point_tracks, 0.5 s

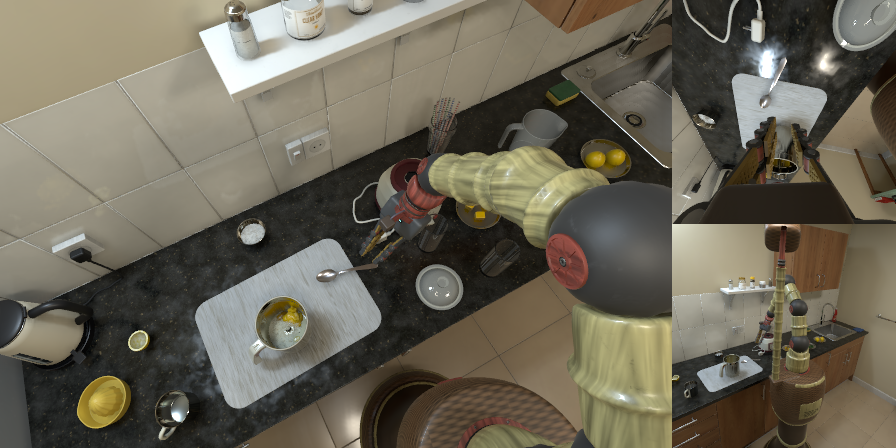R 94 69 896, -38 59 72, 65 72 -25, 24. Base. Camera 1062, -5 -42 -90
0: (397.7, 222.3, 0.811)
1: (367.1, 244.6, 0.902)
2: (379.3, 257.8, 0.891)
base: (0.000, 0.000, 0.000)

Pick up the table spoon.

0: (397.2, 228.1, 0.863)
1: (364.7, 244.1, 0.954)
2: (371.2, 259.2, 0.937)
